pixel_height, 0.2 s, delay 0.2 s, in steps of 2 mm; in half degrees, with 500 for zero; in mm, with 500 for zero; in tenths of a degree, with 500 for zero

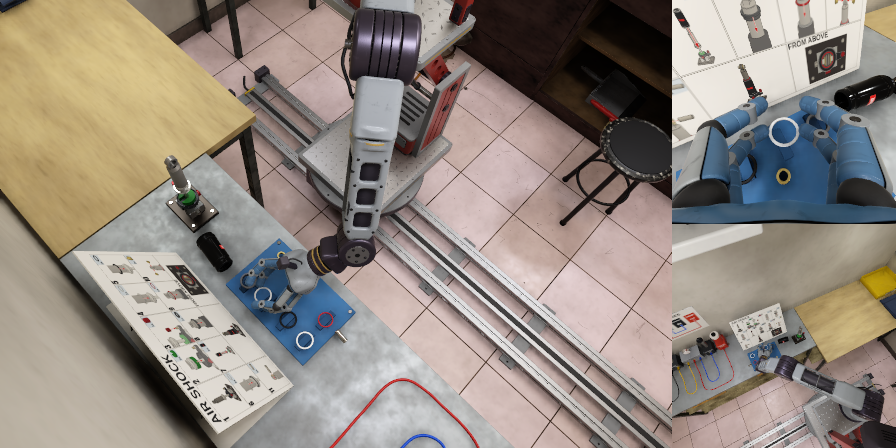R -109 1032 320, -79 55 -26, -31 1 95, 34, tips 19 -25 147, 18 25 147, -18 26 147, -18 -27 147. Base. Camera 1907, 5 90 43, 100 -6 0

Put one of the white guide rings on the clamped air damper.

R241266461500487500501t500500500m500498500r500502500 B500500500
